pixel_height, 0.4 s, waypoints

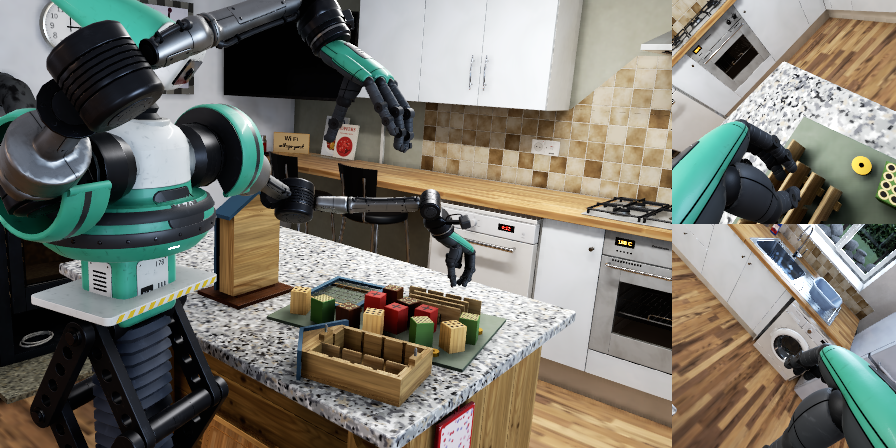R 48 82 899, 0 100 0, 89 0 -46, 96, tips 15 -12 123, 21 106 124, 4 106 125, -13 107 122, -28 104 102. L 331 486 1501, -3 100 -7, -84 -6 -54, 13, tips 15 -33 124, 24 -61 126, 6 -60 126, -10 -40 66, -21 -39 59. Base. Camera 608, 1 23 97, 100 -5 0

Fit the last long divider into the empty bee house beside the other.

R366137526 L455276112508457499500t500500500i500501500m500500500r500500500l500500500 B500500500
